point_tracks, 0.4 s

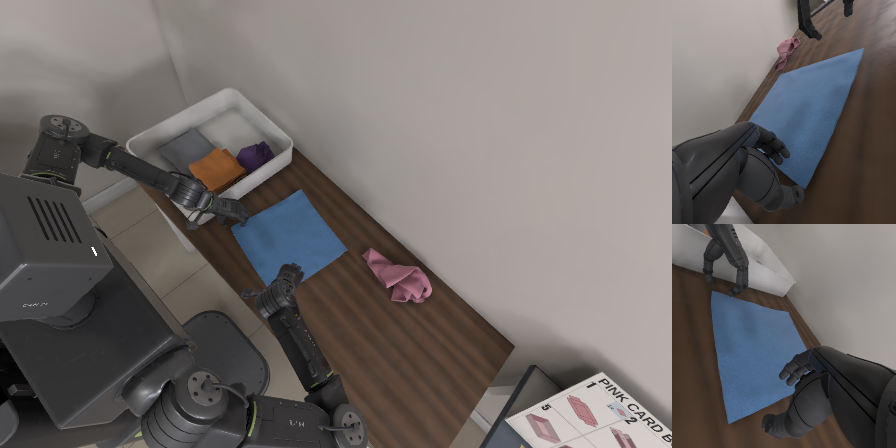R -143 166 968, -13 45 89, 27 -84 46, 46, tips 12 10 104, 18 69 105, 3 69 105, -11 69 102, -23 72 92. L -320 -1 1078, -12 45 89, -98 7 -16, 36, tips 13 -15 104, 18 -64 105, 3 -64 105, -11 -64 103, -23 -66 92. Base. Camera 1828, 13 -45 -89
0: (284.0, 267.7, 0.862)
1: (280.2, 292.7, 0.953)
2: (288.0, 271.1, 0.984)
3: (0.012, 0.010, 0.104)
4: (0.018, 0.069, 0.105)
5: (0.003, 0.069, 0.105)
6: (-0.011, 0.069, 0.102)
7: (-0.023, 0.072, 0.092)
10: (226.7, 203.8, 0.972)
11: (223.7, 223.4, 1.074)
12: (242.1, 222.2, 1.083)
13: (0.013, -0.015, 0.104)
14: (0.018, -0.064, 0.105)
15: (0.003, -0.064, 0.105)
16: (-0.011, -0.064, 0.103)
17: (-0.023, -0.066, 0.092)
base: (0.000, 0.000, 0.000)

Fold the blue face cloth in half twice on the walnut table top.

0: (275.2, 278.2, 0.893)
1: (273.6, 299.6, 0.987)
2: (279.2, 281.5, 1.013)
3: (0.013, 0.019, 0.104)
4: (0.018, 0.063, 0.105)
5: (0.003, 0.066, 0.105)
6: (-0.011, 0.064, 0.102)
7: (-0.023, 0.066, 0.092)
10: (226.7, 204.9, 0.979)
11: (223.7, 224.2, 1.081)
12: (242.0, 223.0, 1.090)
